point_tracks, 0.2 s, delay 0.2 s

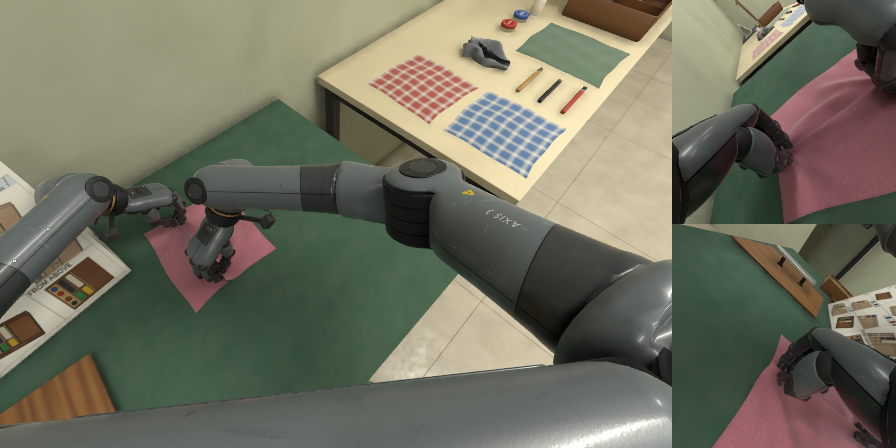R -248 99 695, -2 54 84, -67 62 -41, 0, tips 18 47 119, 25 61 124, 6 56 123, -14 43 57. L -382 -6 754, 1 51 86, -68 64 -37, 0, tips 18 -42 122, 24 -57 124, 6 -53 123, -14 -42 56. Base. Head -6 58. Camera 660, 0 -53 -85
0: (203.3, 241.2, 0.594)
1: (225.0, 265.1, 0.699)
2: (217.5, 271.3, 0.691)
3: (0.018, 0.047, 0.119)
4: (0.025, 0.061, 0.124)
5: (0.006, 0.056, 0.123)
6: (-0.014, 0.043, 0.057)
10: (147.2, 189.9, 0.651)
11: (169.8, 223.0, 0.750)
12: (177.1, 217.6, 0.758)
13: (0.018, -0.042, 0.122)
14: (0.024, -0.057, 0.124)
15: (0.006, -0.053, 0.123)
16: (-0.014, -0.042, 0.056)
base: (0.000, 0.000, 0.000)
head: (-0.099, 1.018)

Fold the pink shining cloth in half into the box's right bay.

0: (200.2, 236.9, 0.581)
1: (223.0, 261.8, 0.686)
2: (215.3, 268.1, 0.678)
3: (0.019, 0.060, 0.113)
4: (0.024, 0.048, 0.120)
5: (0.006, 0.046, 0.119)
6: (-0.013, 0.042, 0.057)
10: (144.2, 186.0, 0.639)
11: (167.6, 220.1, 0.738)
12: (175.0, 214.7, 0.746)
13: (0.020, -0.062, 0.113)
14: (0.023, -0.043, 0.119)
15: (0.006, -0.045, 0.119)
16: (-0.013, -0.042, 0.057)
head: (-0.096, 1.018)
